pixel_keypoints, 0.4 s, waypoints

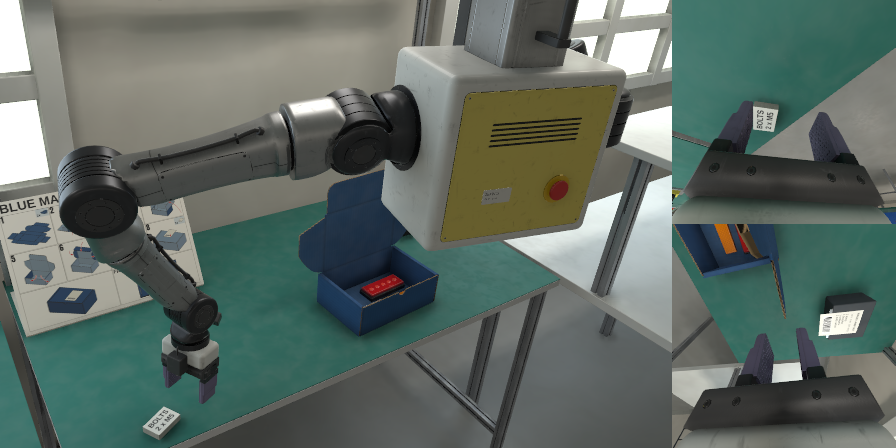R 222 -120 1603, -7 87 49, -62 -42 66, 31. L -280 309 1179, -11 91 41, 89 27 -37, 70. Base. Camera 1733, 7 -87 -49

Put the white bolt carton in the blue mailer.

R590365500 L330687477349778478311753476 B500500500
